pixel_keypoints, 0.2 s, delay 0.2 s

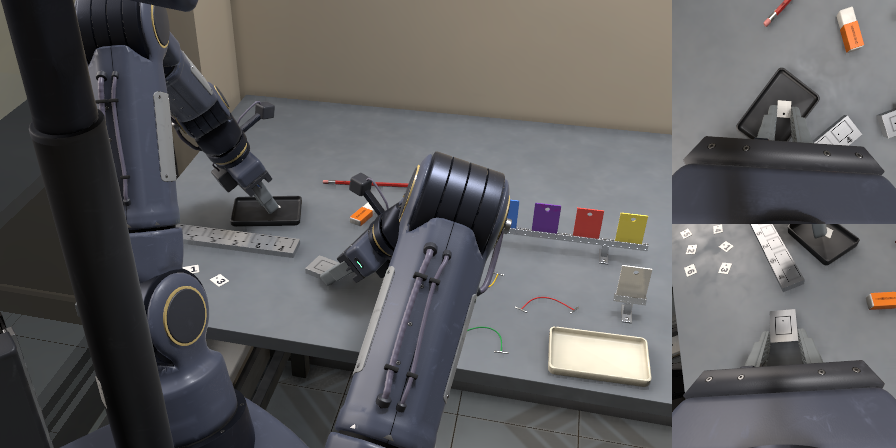R 3 69 1263, -56 39 73, 54 -49 68, 39. L -120 -39 1398, 39 61 69, 53 47 -71, 19. Camera 789, -3 -82 -57

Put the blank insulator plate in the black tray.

R548522500492579501510551499 L395403506432478507424464504
